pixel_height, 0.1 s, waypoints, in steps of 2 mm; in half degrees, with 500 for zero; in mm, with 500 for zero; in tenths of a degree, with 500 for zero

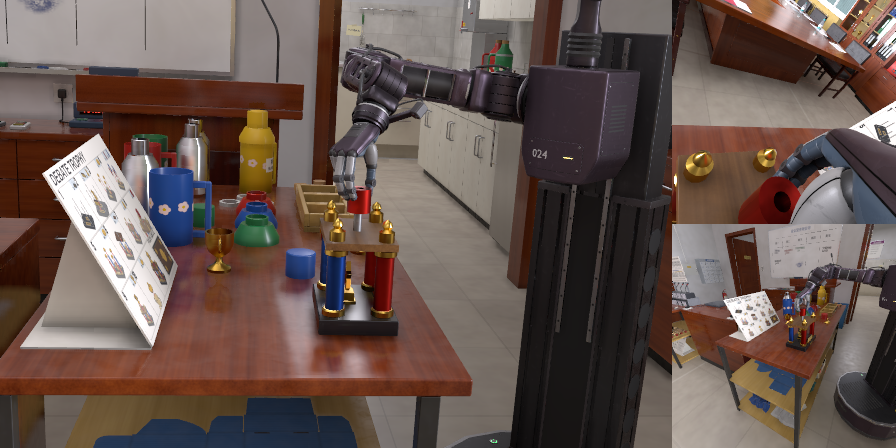R 52 265 1331, 10 99 -9, -66 0 -75, 33, tips 13 16 104, 19 61 105, 6 61 105, -8 36 47, -18 35 42. Base. Camera 1245, 1 23 97, 100 -5 0

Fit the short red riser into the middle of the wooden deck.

R357199483501501500485t500513497i499494499m499495498r500499500l500500500 B500500500
